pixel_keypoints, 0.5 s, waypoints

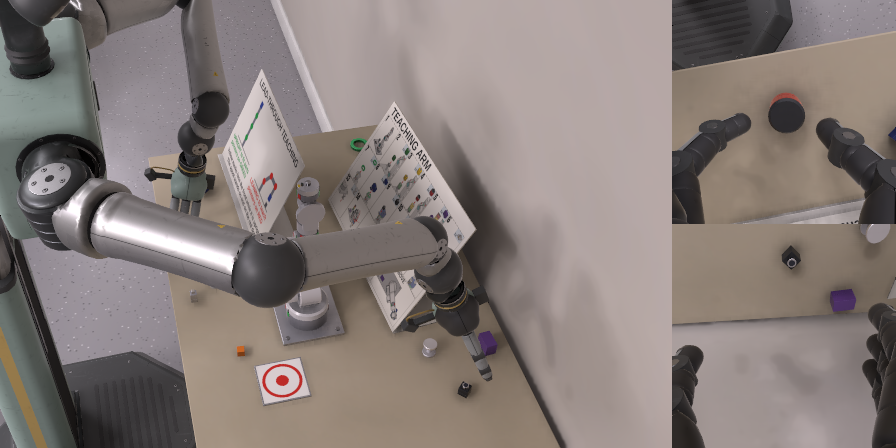R 240 208 1547, 33 58 74, -28 -69 67, 124, tips 0 -72 145, 23 68 149, 0 70 147, -23 70 147. L -343 -19 1953, -23 68 69, -1 -71 70, 49, tips 0 34 145, 23 -103 129, 0 -33 146, -23 -98 133. Base. Camera 1432, 3 -71 -71

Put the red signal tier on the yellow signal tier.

R617621500644708507620636493t500515500i500483498m500480500r500479500 L354444512350485511346514513t500499500i500500500m500500500r500496496 B499500500
